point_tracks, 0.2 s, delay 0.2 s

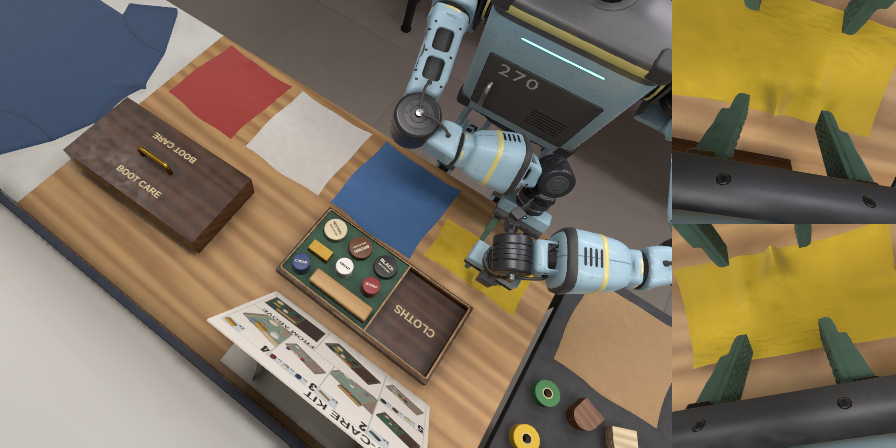R 387 46 1002, -31 70 65, -81 -54 20, 60. L 339 111 970, 8 26 96, 81 54 -21, 60. Base. Camera 969, 6 -42 -91
0: (527.2, 205.8, 0.925)
1: (512.1, 251.7, 0.994)
2: (482.2, 233.2, 1.011)
10: (496.9, 262.4, 0.855)
11: (497.2, 281.2, 0.962)
12: (466.5, 261.5, 0.979)
base: (0.000, 0.000, 0.000)

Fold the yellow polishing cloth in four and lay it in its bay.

0: (526.6, 205.2, 0.925)
1: (511.6, 251.2, 0.994)
2: (481.7, 232.7, 1.011)
10: (496.1, 261.9, 0.855)
11: (496.6, 280.7, 0.962)
12: (465.9, 261.1, 0.979)
base: (0.000, -0.001, 0.000)
